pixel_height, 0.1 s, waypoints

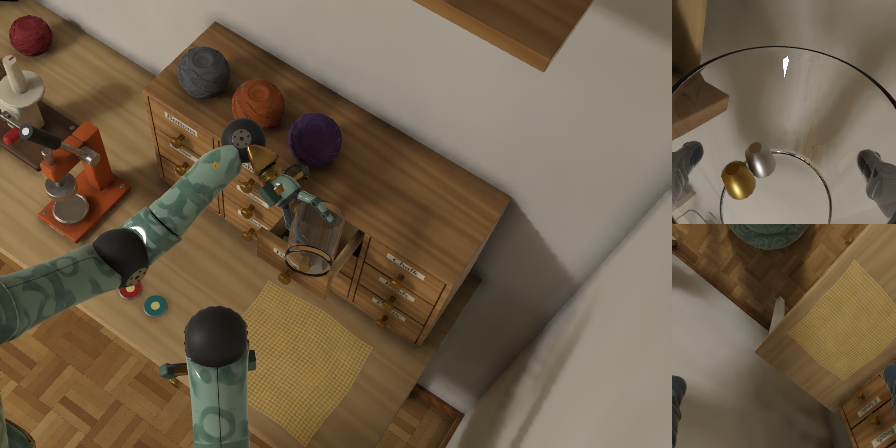R -56 940 279, 0 100 0, -19 0 98, 83, tips 0 -50 96, 0 49 97. L 61 1020 547, 66 34 -67, 46 -89 0, 68, tips 0 39 97, 0 -41 97. Camera 1361, 8 87 48, 100 -9 0

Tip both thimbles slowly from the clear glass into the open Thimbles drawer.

R221386421500500500500 L316226342492500503485t500467495i500551486
